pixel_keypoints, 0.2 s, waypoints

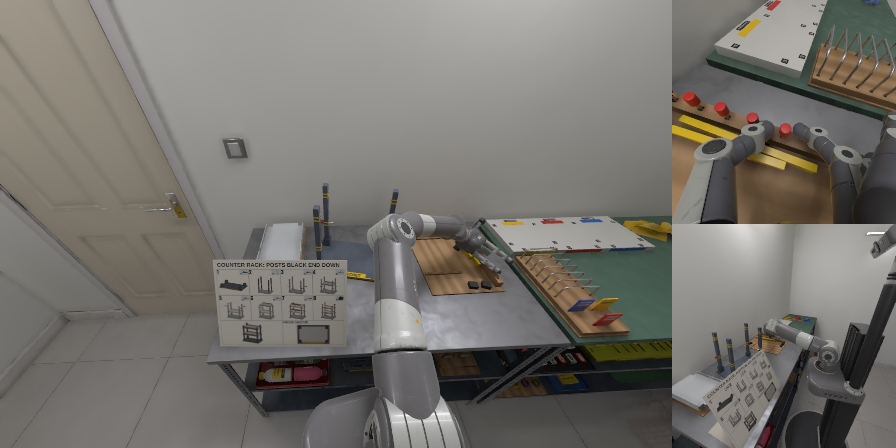R 648 105 1027, 76 33 55, 32 55 -77, 24, tips 0 -25 175, 30 124 157, 0 22 178, -30 122 159. Base. Camera 806, 0 -77 -64

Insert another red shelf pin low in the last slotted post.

R630521500639530495645537505t500503500i500500500m500496500r500503498 B500500500
